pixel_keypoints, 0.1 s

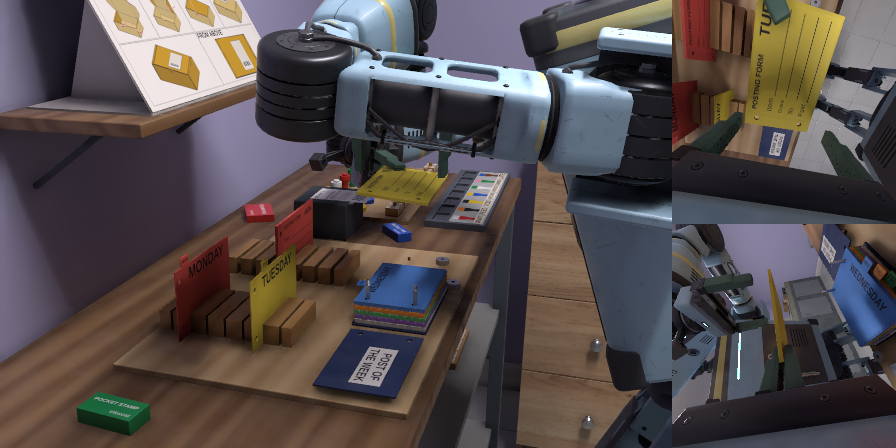R 97 -85 1260, 39 33 -86, -7 94 33, 4. L 92 -83 1117, 0 95 31, 95 9 -30, 110. Base. Camera 1357, 0 -95 -31

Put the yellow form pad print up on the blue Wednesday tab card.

R529400489561415487561433486 L565284500
